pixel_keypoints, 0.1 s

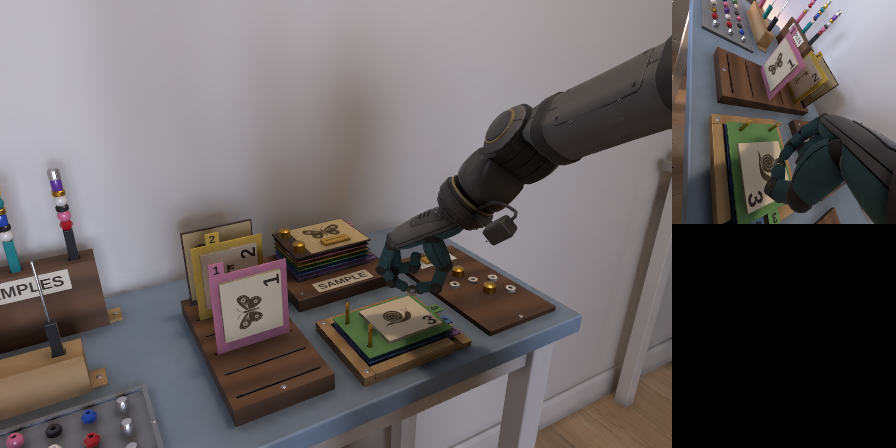R 91 82 619, 2 91 41, -93 -13 34, 4, tips 15 27 90, 16 49 91, 6 38 54. Base. Camera 399, -2 -92 -40

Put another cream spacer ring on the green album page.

R542491455547635459532630457t500503499i501497498m500500500
